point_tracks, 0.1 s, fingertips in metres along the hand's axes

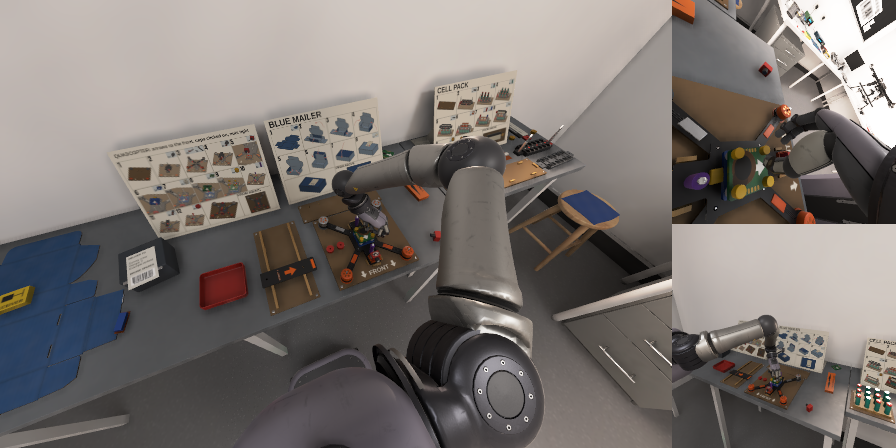R 118 20 705, 0 57 82, 92 33 -23, 28, tips 13 19 105, 20 60 106, 5 60 105, -8 34 55. Base. Head -22 55. Camera 665, 0 -57 -82
0: (378.4, 204.9, 0.607)
1: (365.2, 226.8, 0.711)
2: (379.9, 231.9, 0.700)
3 thumb: (0.013, 0.019, 0.105)
4 index: (0.020, 0.060, 0.106)
5 middle: (0.005, 0.060, 0.105)
6 ring: (-0.008, 0.034, 0.055)
base: (0.000, 0.000, 0.000)
head: (-0.385, 0.961)

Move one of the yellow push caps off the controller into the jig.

0: (378.3, 204.9, 0.607)
1: (366.2, 227.1, 0.710)
2: (378.6, 231.5, 0.701)
3 thumb: (0.013, 0.026, 0.103)
4 index: (0.020, 0.055, 0.105)
5 middle: (0.005, 0.057, 0.104)
